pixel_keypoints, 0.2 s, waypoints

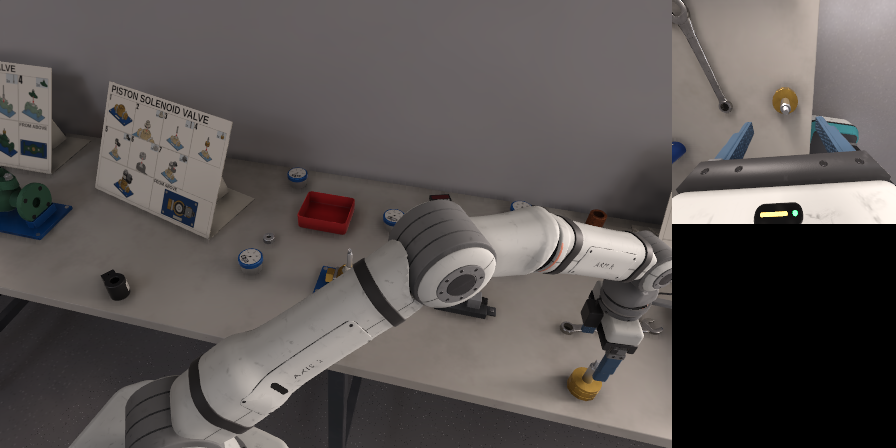R 456 222 852, 2 75 66, -18 65 -74, 89. Base. Camera 849, 1 -75 -67

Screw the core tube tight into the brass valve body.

R790631498757656499770735500 B500500500
